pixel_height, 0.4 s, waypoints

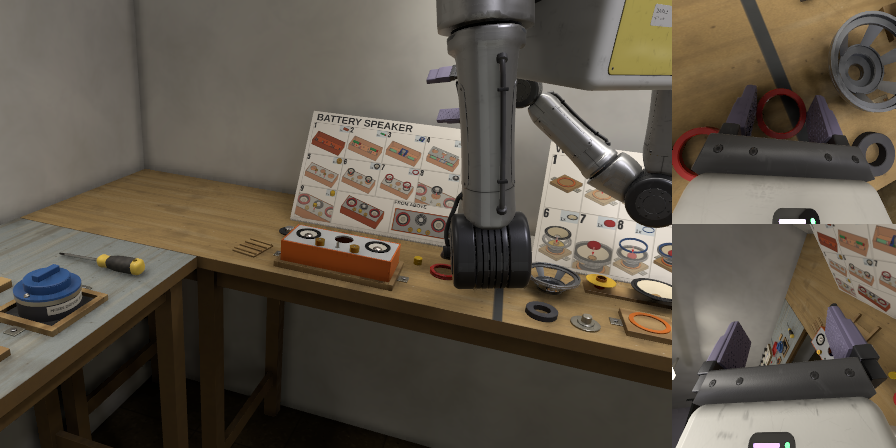R 236 157 1177, -87 21 44, 40 83 38, 94. L 378 493 1025, 54 68 50, 68 0 -74, 61. Base. Camera 519, 3 37 93, 100 -7 0

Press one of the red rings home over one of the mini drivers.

L481250068499492499491 B500500500
